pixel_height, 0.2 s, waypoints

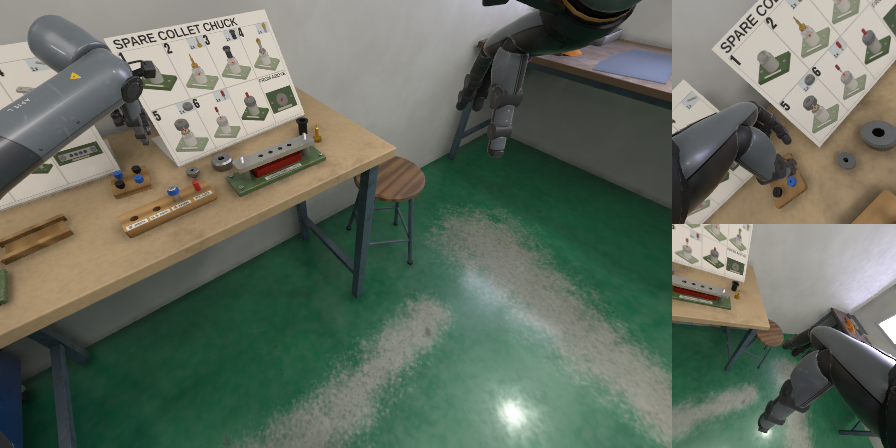R 190 184 357, 0 100 0, 7 0 100, 96, tips 17 -13 122, 29 106 123, 6 107 125, -18 107 121. L -423 332 586, 0 100 1, 46 1 -89, 12, tips 17 -26 123, 25 -65 124, 6 -44 74, -13 -40 66. Base. Camera 454, 0 73 69, 100 0 0

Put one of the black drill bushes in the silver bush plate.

R482120270 L120137116500504500505t499503501i501496501m500501500r500500501 B500500500
